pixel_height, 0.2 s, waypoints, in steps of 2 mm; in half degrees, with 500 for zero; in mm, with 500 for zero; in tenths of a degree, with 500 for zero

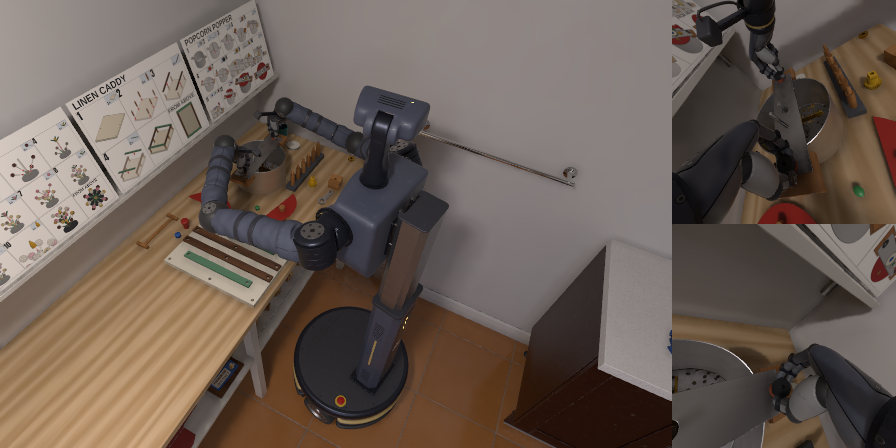R -192 1090 1458, -1 100 0, -40 0 92, 20, tips 13 30 124, 24 65 125, 7 64 125, -10 41 57, -22 41 52. L -288 1090 1221, 0 100 -1, -12 -1 -99, 20, tips 15 -29 124, 24 -63 125, 6 -65 125, -10 -41 57, -21 -40 52. Base. Camera 2090, 5 75 66, 100 -7 0

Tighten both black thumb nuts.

R273133501500542499485t506531488i498486495m499486494r500500500l500500500 L242169500501540499485t503472489i497516494m499514494r499500500l500500500
